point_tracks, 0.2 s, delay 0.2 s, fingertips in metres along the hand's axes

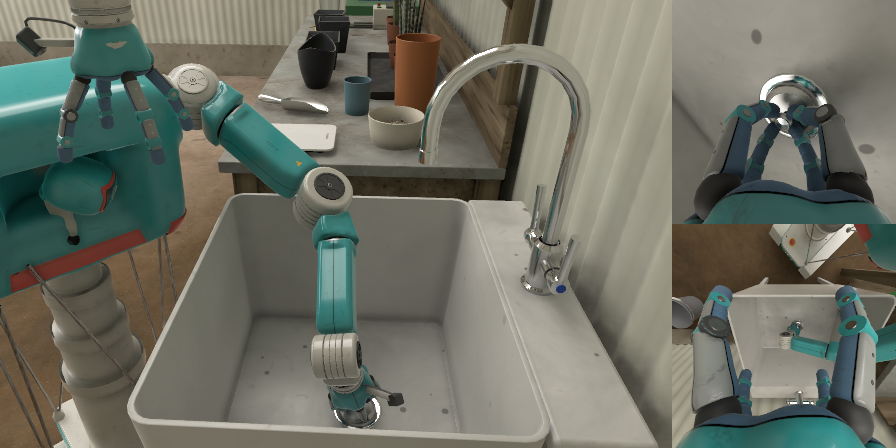R -243 -104 595, 0 85 52, 74 -35 57, 126, tips 0 -73 123, 72 0 123, 0 72 123, -72 0 123. L 40 332 941, 19 60 78, 34 70 -63, 17, tips 0 15 123, 16 0 123, 0 -15 123, -15 0 123. Camera 796, 0 -85 -52
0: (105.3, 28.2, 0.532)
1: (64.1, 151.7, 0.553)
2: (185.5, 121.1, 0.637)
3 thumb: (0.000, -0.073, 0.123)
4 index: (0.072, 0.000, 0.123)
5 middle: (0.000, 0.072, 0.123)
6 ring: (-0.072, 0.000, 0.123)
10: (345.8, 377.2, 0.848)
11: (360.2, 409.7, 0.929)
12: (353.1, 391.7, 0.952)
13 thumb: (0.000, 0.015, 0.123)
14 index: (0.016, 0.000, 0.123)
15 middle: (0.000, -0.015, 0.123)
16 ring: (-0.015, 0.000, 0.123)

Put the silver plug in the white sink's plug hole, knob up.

0: (105.3, 28.3, 0.532)
1: (64.2, 151.8, 0.553)
2: (185.5, 121.2, 0.637)
10: (345.3, 379.8, 0.852)
11: (358.3, 408.3, 0.938)
12: (354.1, 397.8, 0.952)
13 thumb: (0.000, 0.012, 0.121)
14 index: (0.007, 0.001, 0.119)
15 middle: (0.000, -0.007, 0.119)
16 ring: (-0.009, 0.001, 0.120)
